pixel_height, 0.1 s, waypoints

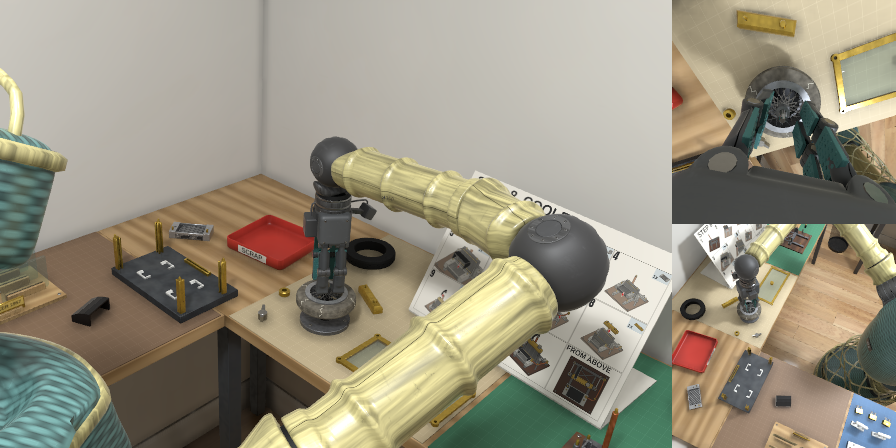R 28 721 1153, 0 100 1, 17 1 -99, 38. Camera 820, 3 47 88, 100 -6 0

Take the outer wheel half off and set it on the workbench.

R327280090500500500500
